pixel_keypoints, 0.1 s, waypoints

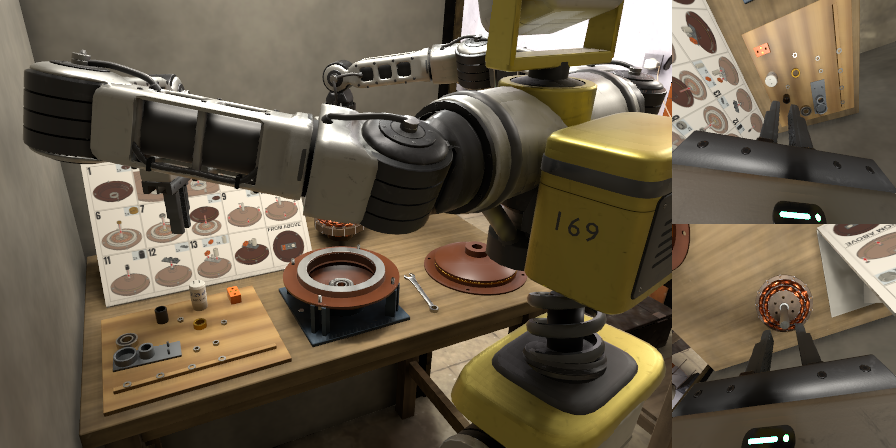R 9 -126 1146, 1 90 43, -97 11 -23, 32. L -257 -1 825, 1 90 43, -14 42 -90, 14. Base. Camera 542, -1 -91 -42

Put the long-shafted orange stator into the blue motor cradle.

R503374517514447517492450516 L335394501341504500349491500 B500500500
